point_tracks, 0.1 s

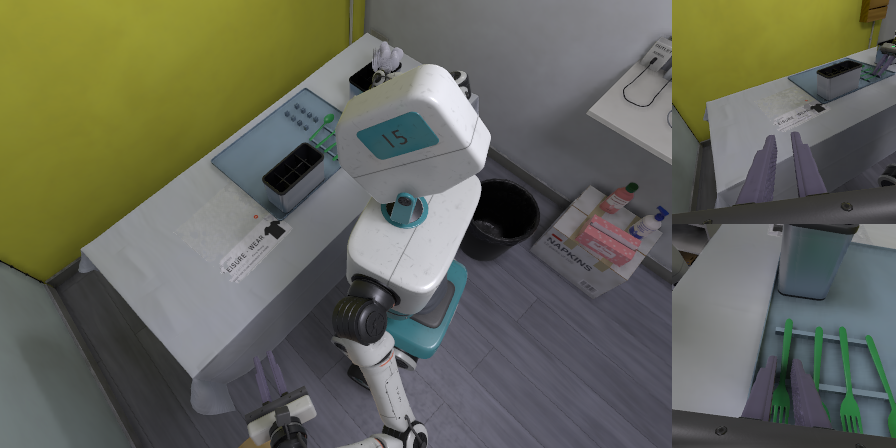R 51 -307 1530, -45 79 41, -74 -59 32, 20. L -162 309 905, -38 -51 77, 91 -38 19, 20. Base. Camera 1990, -1 -47 -88
0: (363.4, 114.4, 1.480)
1: (352.2, 145.5, 1.523)
2: (344.4, 140.0, 1.536)
10: (277.5, 405.4, 0.812)
11: (271.7, 355.7, 0.909)
12: (255.1, 363.6, 0.901)
base: (0.000, 0.000, 0.000)

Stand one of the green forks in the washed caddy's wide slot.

0: (363.6, 114.2, 1.480)
1: (351.9, 145.0, 1.524)
2: (344.9, 140.1, 1.536)
